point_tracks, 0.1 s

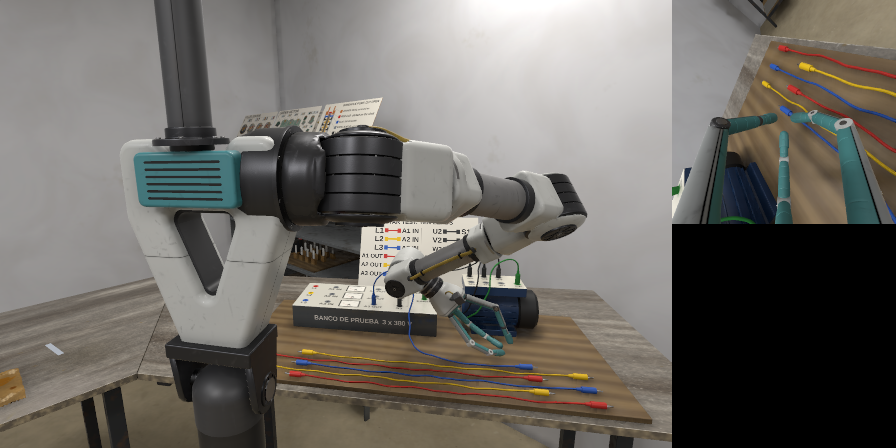R 398 290 951, 76 64 -8, -58 74 33, 25, tips 0 -18 200, 16 9 199, -17 10 199. Base. Camera 1461, -3 -98 -21
0: (461.6, 311.2, 0.960)
1: (508.1, 338.1, 0.943)
2: (494.6, 350.0, 0.958)
3: (0.000, -0.018, 0.200)
4: (0.016, 0.009, 0.199)
5: (-0.017, 0.010, 0.199)
base: (0.000, 0.000, 0.000)

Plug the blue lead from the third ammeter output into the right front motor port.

0: (463.0, 317.1, 0.961)
1: (509.5, 344.0, 0.944)
2: (496.0, 355.8, 0.959)
5: (-0.016, 0.010, 0.199)
